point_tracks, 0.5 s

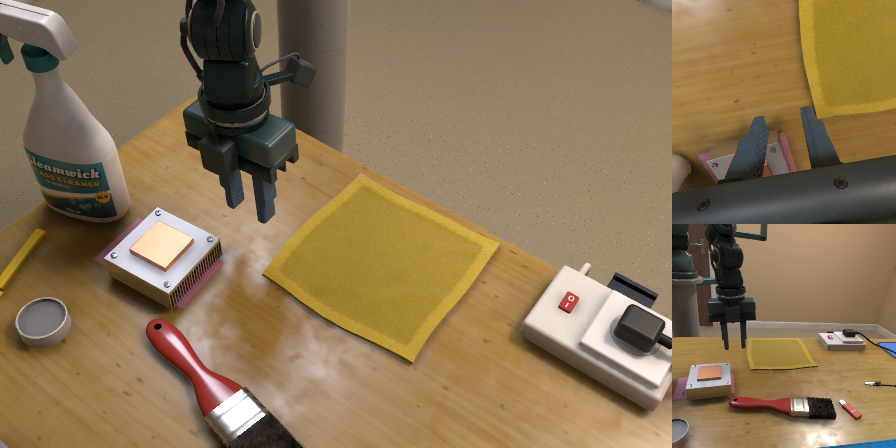R -95 -24 827, 2 69 73, 83 39 -39, 33. Camera 1423, 2 -66 -75
0: (236.7, 115.7, 0.740)
1: (230.7, 192.6, 0.837)
2: (268.2, 210.7, 0.816)

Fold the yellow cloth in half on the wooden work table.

0: (302.3, 111.2, 0.776)
1: (298.7, 189.3, 0.869)
2: (325.7, 201.3, 0.852)
